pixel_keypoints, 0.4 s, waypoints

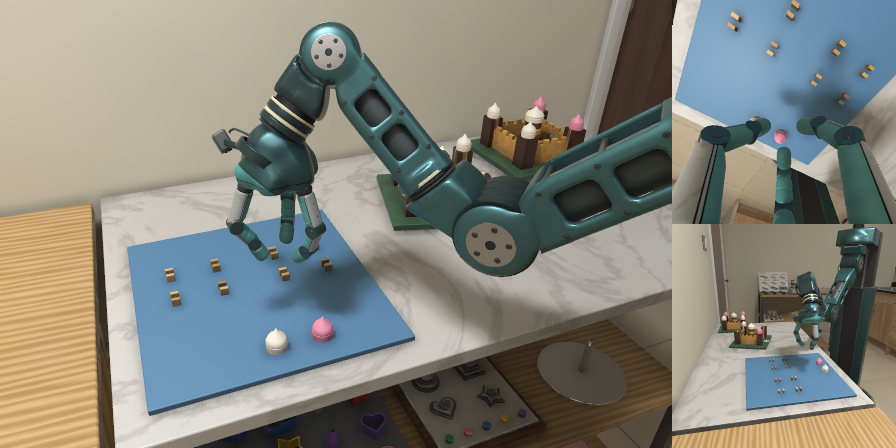R -69 26 714, 0 85 52, 92 -21 34, 36, tips 0 -27 152, 23 13 152, -23 13 152. Base. Camera 514, 0 -85 -52

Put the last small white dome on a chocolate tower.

R432519461420652460457630467t500501500i500500500m500500500 B500500500
